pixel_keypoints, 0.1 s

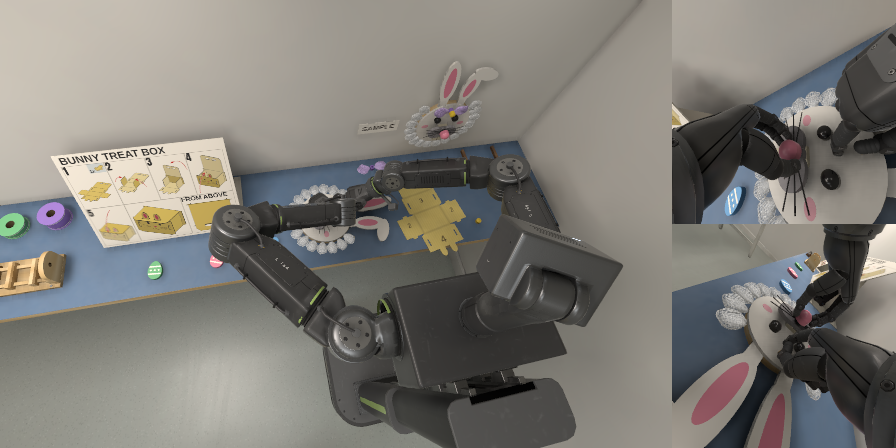R 56 -46 1116, -10 41 91, -98 9 -15, 0, tips 28 66 79, 24 92 102, 5 34 54, -9 31 49, -19 31 46. L -45 -38 1066, -7 41 91, 61 74 -28, 27, tips 13 -19 105, 20 -59 105, 5 -59 105, -8 -34 56, -18 -33 50. Base. Camera 1019, 7 -40 -91

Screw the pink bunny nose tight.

R521453506519478506513480506t500500500i499487503m500500501r500500500l500500500 L486453502488487503480473500t500495500i500505500m500505500l500500500 B500500500
